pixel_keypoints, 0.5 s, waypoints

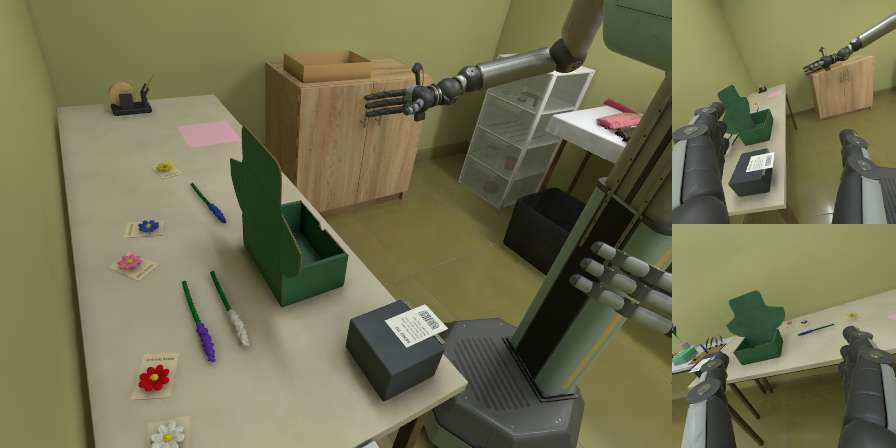R 139 -306 1075, -80 34 -49, -59 -31 75, 126, tips 0 -75 145, 23 74 147, 0 74 147, -23 74 147. L 361 58 526, -54 -49 69, 76 8 65, 126, tips 0 76 145, 23 -74 147, 0 -74 147, -23 -74 147. Base. Camera 602, 10 -80 -59

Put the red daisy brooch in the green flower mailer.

R582313500570330500532322500 L872658500791566500755565500 B623443577
